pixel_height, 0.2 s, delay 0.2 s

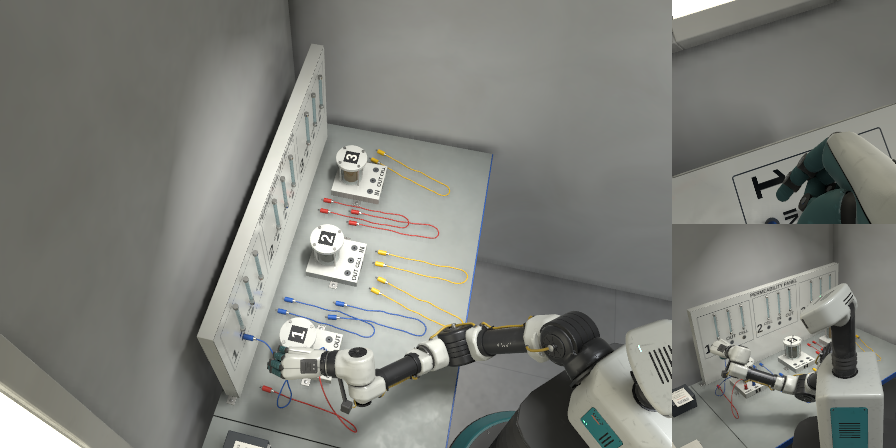R -164 1543 562, -59 68 44, -81 -49 -33, 12, tips 15 27 124, 15 66 125, 6 43 75, -10 40 66, -21 39 60. Base. Camera 1762, -1 85 53, 100 1 0

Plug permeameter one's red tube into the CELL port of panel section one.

R271370179531459491500t500500500i500500500m500500499r500500500l500500499 B500500500
